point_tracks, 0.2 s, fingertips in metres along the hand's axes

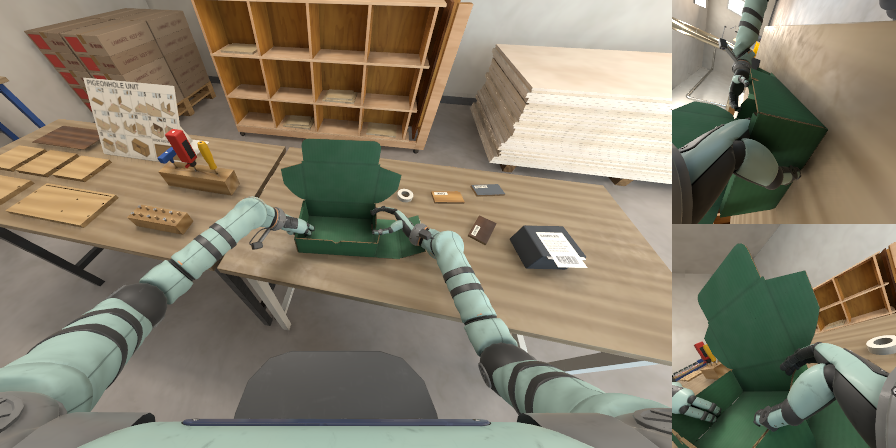R 120 -6 685, -96 13 24, 1 -85 53, 59, tips 15 4 105, 18 75 105, 6 76 105. L -109 31 730, 5 29 96, -100 2 5, 11, tips 13 -28 105, 17 -51 104, 4 -52 104. Base. Head 0 49. Camera 608, 0 -62 -78
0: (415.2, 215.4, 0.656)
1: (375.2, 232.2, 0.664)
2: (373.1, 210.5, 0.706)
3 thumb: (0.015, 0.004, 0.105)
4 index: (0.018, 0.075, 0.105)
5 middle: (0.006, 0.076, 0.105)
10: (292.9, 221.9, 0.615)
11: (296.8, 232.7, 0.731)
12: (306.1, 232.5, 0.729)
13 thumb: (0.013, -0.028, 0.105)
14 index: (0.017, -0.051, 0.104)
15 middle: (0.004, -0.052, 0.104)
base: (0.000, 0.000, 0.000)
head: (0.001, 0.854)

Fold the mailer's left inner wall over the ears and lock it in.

0: (414.4, 216.2, 0.661)
1: (374.7, 232.9, 0.667)
2: (372.6, 211.6, 0.710)
3 thumb: (0.013, 0.004, 0.104)
5 middle: (0.004, 0.076, 0.105)
10: (292.1, 224.3, 0.621)
11: (298.6, 233.9, 0.737)
12: (304.6, 233.8, 0.736)
13 thumb: (0.014, -0.040, 0.101)
14 index: (0.017, -0.049, 0.104)
15 middle: (0.004, -0.051, 0.104)
